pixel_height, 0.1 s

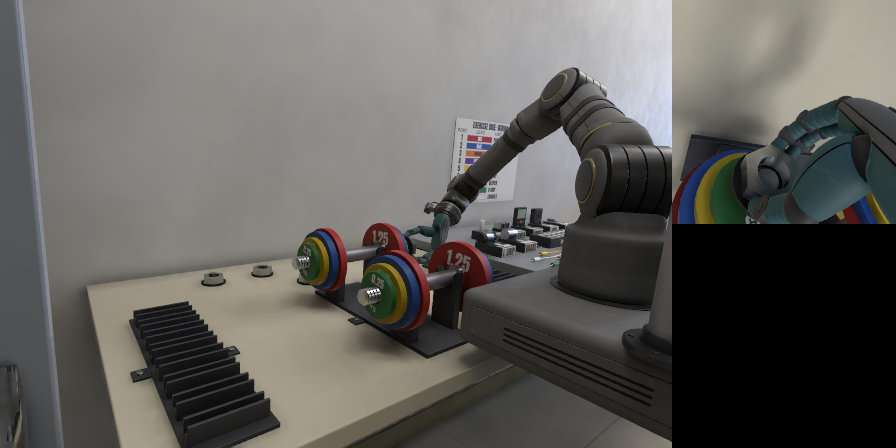R 180 207 882, -92 18 -35, 31 87 -39, 38, tips 11 13 104, 20 63 105, 6 65 105. Base. Camera 301, 1 18 98, 100 -4 0

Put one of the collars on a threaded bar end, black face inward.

R409246094500500500502t500498500i500502500m500502500 B500500500
